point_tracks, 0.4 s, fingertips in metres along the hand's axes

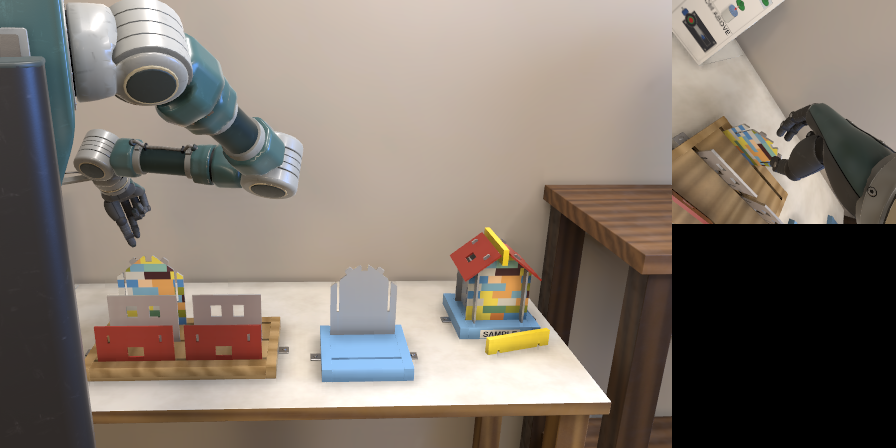R -420 26 1249, 24 90 37, -29 -30 91, 32, tips 15 23 124, 24 70 126, 7 71 126, -10 41 66, -21 39 60. Base. Camera 673, 1 -95 -32
0: (108.5, 181.6, 1.204)
1: (130.4, 239.5, 1.225)
2: (130.8, 231.5, 1.272)
3 thumb: (0.015, 0.023, 0.124)
4 index: (0.024, 0.070, 0.126)
5 middle: (0.007, 0.071, 0.126)
6 ring: (-0.010, 0.041, 0.066)
7 little: (-0.021, 0.039, 0.060)
base: (0.000, 0.000, 0.000)

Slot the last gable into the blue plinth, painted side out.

0: (105.2, 190.1, 1.244)
1: (129.0, 245.4, 1.257)
2: (135.6, 236.9, 1.306)
3 thumb: (0.015, 0.024, 0.124)
7 little: (-0.021, 0.039, 0.059)
